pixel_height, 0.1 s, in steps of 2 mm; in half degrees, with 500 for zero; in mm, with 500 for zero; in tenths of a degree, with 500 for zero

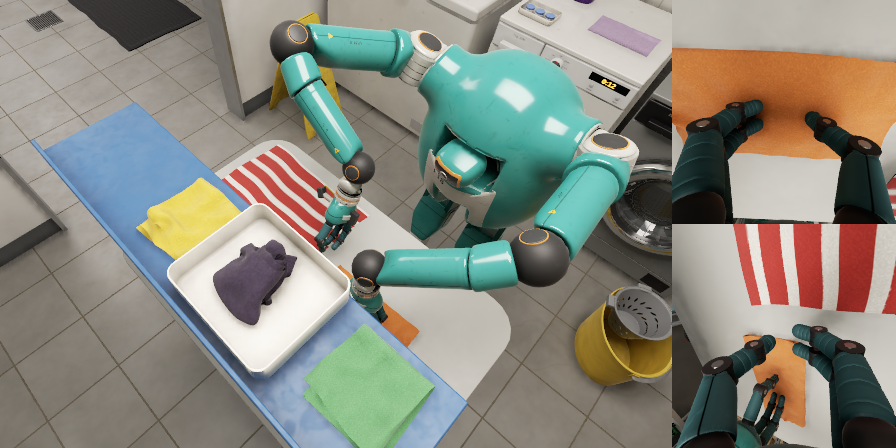R 1 917 542, -28 91 -30, 64 41 65, 18, tips 0 -18 145, 12 17 147, -12 17 146. L 84 972 383, 0 100 -1, -74 0 67, 46, tips 0 32 145, 12 -31 146, -12 -31 146. Base. Camera 1809, 2 83 55, 100 -2 0

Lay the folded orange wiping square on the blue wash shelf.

R327244446500500500499t500500500i500500500m500501500 L360312418500500500499t500497500i500502500m500502501 B500500500
